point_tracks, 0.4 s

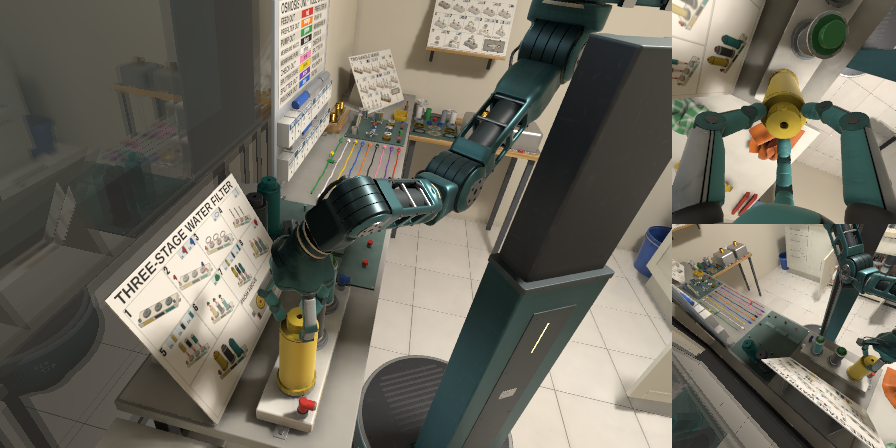R -59 154 648, -8 82 57, 97 19 -14, 49, tips 0 -33 153, 28 16 153, -28 16 152. Base. Camera 697, 9 -82 -56
0: (301.7, 260.6, 0.580)
1: (279.2, 312.0, 0.653)
2: (319.3, 321.4, 0.643)
3: (0.000, -0.033, 0.153)
4: (0.028, 0.016, 0.153)
5: (-0.028, 0.016, 0.152)
base: (0.000, 0.000, 0.000)

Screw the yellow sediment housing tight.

0: (302.0, 260.6, 0.581)
1: (282.6, 321.5, 0.637)
2: (314.3, 311.9, 0.660)
3: (0.000, -0.025, 0.153)
4: (0.022, 0.013, 0.153)
5: (-0.023, 0.013, 0.152)
